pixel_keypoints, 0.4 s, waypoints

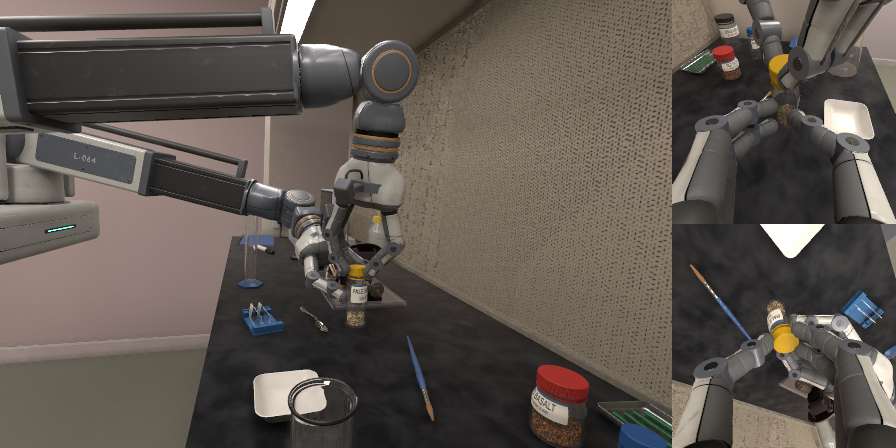R 32 57 463, -10 94 32, -89 -23 39, 17, tips 0 -17 145, 12 15 147, -12 18 147. L 20 103 493, 40 54 -74, -90 7 -43, 9, tips 0 12 144, 12 -14 145, -12 -13 146. Camera 268, 5 -99 -12

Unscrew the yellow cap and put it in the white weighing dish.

R533433503528561511514554498t500517493i500487495m500486494 L483529501500603497522596505t500509501i500493501m500493501
